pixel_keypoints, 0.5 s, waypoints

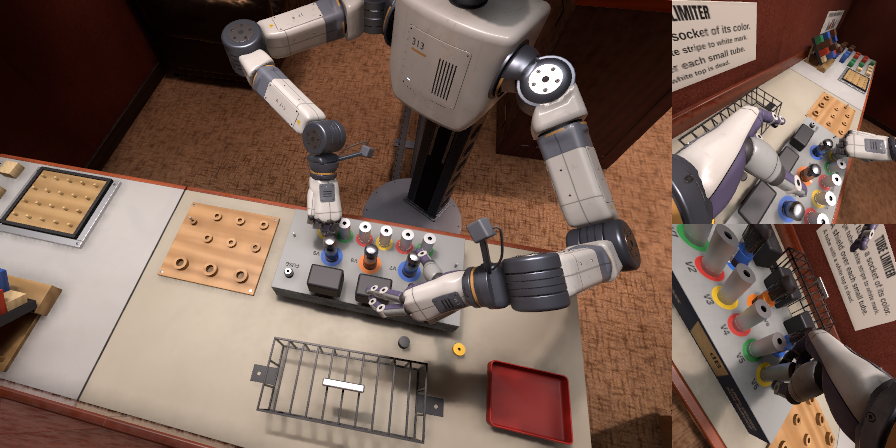R -29 4 857, -21 51 84, 21 86 -47, 13, tips 14 27 124, 16 63 125, 6 45 63, -10 43 56, -22 42 51. L 108 89 620, -34 -21 91, 76 -63 14, 96, tips 15 12 123, 23 -102 125, 6 -106 125, -10 -40 66, -22 -39 59. Base. Camera 854, -4 -47 -88

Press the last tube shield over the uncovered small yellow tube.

R498458499486489502490511497t500492500i500508501m500500501r500500500l500500500 L600614500575552495544593504t500473501i501520500m500523500r500500500l500500499 B500500500
